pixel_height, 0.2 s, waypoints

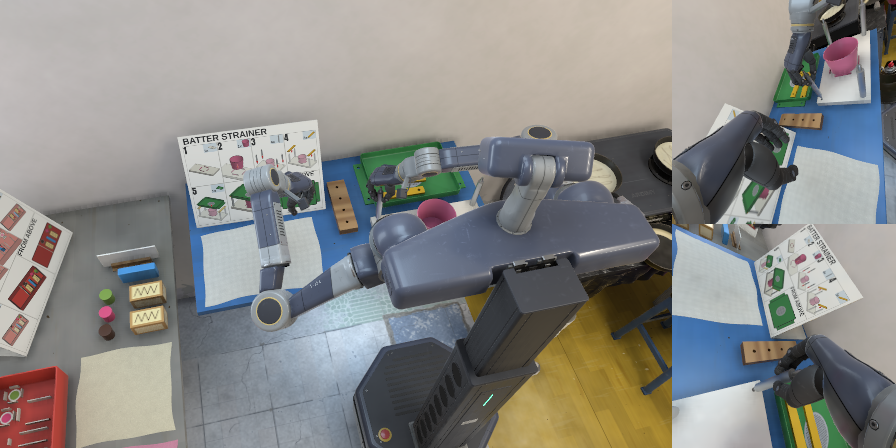R 160 1290 979, 0 100 0, -89 0 45, 9, tips 15 34 124, 23 56 125, 6 60 125, -10 43 56, -22 42 51. L -71 1189 872, 0 100 0, -60 0 -80, 36, tips 15 -21 124, 21 -72 125, 4 -72 125, -12 -73 122, -28 -75 109. Base. Camera 1442, 2 83 56, 100 -2 0

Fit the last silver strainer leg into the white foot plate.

R379198146500500500491t501517494i499494497m500490495r500500500l500500500 L300204252500500500499t500500500i500500500m500500500r500500500l500500500 B500500500
